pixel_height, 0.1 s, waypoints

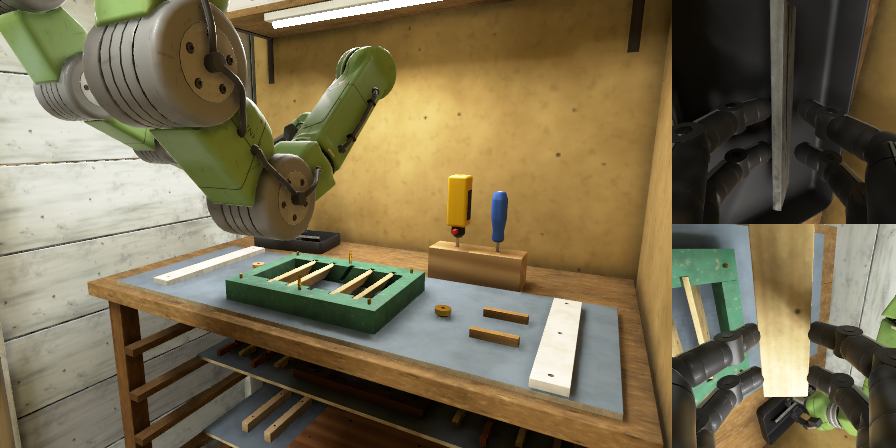R -104 83 818, -60 71 36, -61 -70 37, 31, tips 18 -23 146, 18 24 146, -18 24 146, -18 -23 146. L -120 275 1233, 21 87 45, 37 -50 78, 17, tips 18 17 147, 18 -16 146, -18 -16 146, -18 16 146. Base. Camera 310, 0 20 98, 100 1 0

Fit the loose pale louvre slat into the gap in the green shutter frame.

R280181227500500500486t500511496i500484495m500484495r500515495 L294233035500499500502t500500500i500499501m500499501r500501501 B500500500
